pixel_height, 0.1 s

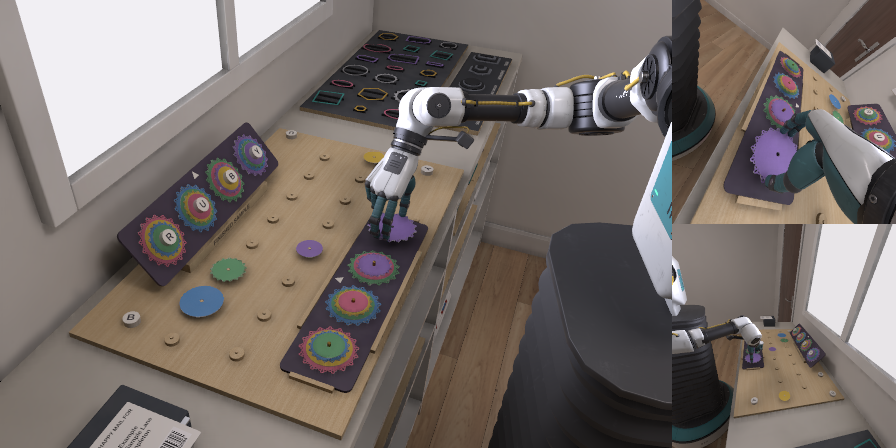R 126 703 927, -1 100 -1, -54 -1 -84, 71, tips 15 4 125, 24 89 125, 6 93 125, -10 42 56, -22 42 51. Base. Camera 756, 1 61 79, 100 -2 0

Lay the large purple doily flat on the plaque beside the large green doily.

R391226041500500500485t500516499i500495500m500491499r500500500l500500500 B500500500
